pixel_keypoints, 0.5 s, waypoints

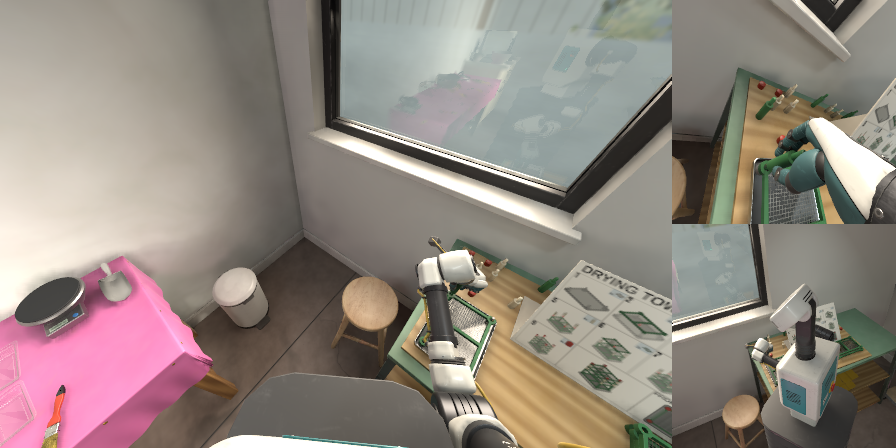R 393 201 727, 1 70 72, 93 -27 25, 12, tips 15 33 124, 24 60 125, 6 60 125, -10 43 56, -22 42 51. Base. Head 4 46. Camera 762, 0 -70 -72

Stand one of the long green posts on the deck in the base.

R632562515615595514620591509t500511496i499494498m500494497r500500501l501499501 B500501500
